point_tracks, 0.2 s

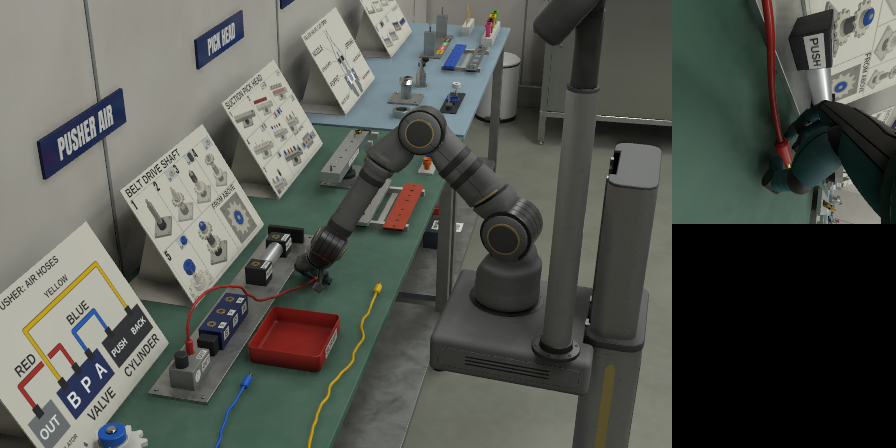R -42 128 2133, 34 55 77, -80 -26 54, 14, tips 14 21 90, 14 58 91, 5 36 62. Camera 1058, -2 -90 -44
0: (297.3, 251.3, 2.041)
1: (322.4, 280.7, 2.124)
2: (310.8, 276.5, 2.142)
3: (0.014, 0.021, 0.090)
4: (0.014, 0.058, 0.091)
5: (0.005, 0.036, 0.062)

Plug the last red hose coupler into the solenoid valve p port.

0: (297.1, 250.9, 2.041)
1: (321.3, 279.9, 2.125)
2: (311.6, 276.4, 2.141)
3: (0.014, 0.025, 0.090)
4: (0.015, 0.053, 0.091)
5: (0.005, 0.037, 0.062)
